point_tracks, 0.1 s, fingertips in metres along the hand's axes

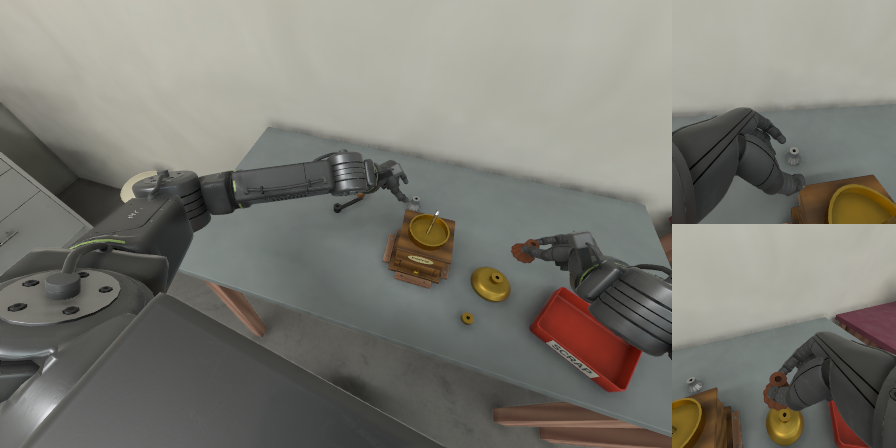R 348 39 487, -33 -1 94, 86 -41 30, 7, tips 13 26 104, 13 53 105, 6 38 53, -9 36 47, -19 35 43. L 160 -79 644, 66 52 54, -15 80 -58, 29, tips 13 -12 105, 13 -71 106, 5 -36 63, -8 -34 55, -18 -33 50. Base. Camera 626, 0 -58 -81
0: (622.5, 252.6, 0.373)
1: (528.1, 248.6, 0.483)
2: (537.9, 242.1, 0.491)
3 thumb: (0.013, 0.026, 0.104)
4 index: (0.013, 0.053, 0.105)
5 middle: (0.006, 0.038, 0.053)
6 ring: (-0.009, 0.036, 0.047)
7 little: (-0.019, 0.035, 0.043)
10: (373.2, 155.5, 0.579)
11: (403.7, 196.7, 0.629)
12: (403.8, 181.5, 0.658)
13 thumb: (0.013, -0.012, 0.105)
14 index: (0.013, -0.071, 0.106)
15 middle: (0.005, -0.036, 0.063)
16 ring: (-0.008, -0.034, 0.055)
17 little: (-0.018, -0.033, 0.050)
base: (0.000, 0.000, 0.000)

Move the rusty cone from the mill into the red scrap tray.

0: (664.9, 285.0, 0.363)
1: (562.4, 270.3, 0.476)
2: (570.6, 265.9, 0.481)
3 thumb: (0.014, 0.038, 0.100)
4 index: (0.015, 0.040, 0.101)
5 middle: (0.006, 0.037, 0.054)
7 little: (-0.018, 0.035, 0.042)
10: (381.2, 152.8, 0.615)
11: (410.8, 186.7, 0.675)
12: (407.5, 173.8, 0.701)
13 thumb: (0.013, -0.014, 0.105)
14 index: (0.013, -0.064, 0.105)
16 ring: (-0.009, -0.034, 0.056)
17 little: (-0.017, -0.033, 0.049)
